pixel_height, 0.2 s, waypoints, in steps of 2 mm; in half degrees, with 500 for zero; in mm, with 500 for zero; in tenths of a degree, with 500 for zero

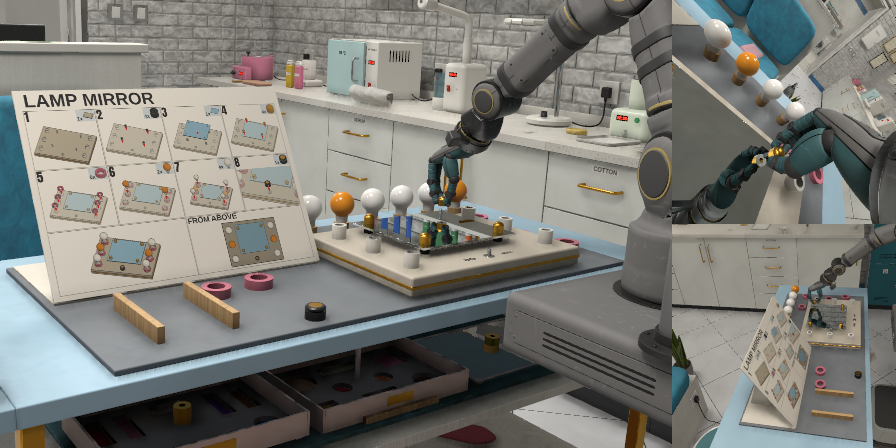R 200 309 1462, 0 100 0, -51 0 86, 10, tips 13 25 104, 20 47 106, 5 48 105. Base. Camera 1234, 1 24 97, 100 -4 0

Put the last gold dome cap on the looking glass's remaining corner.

R440198462500500500490t501510497i499495498m500496498 B500500500
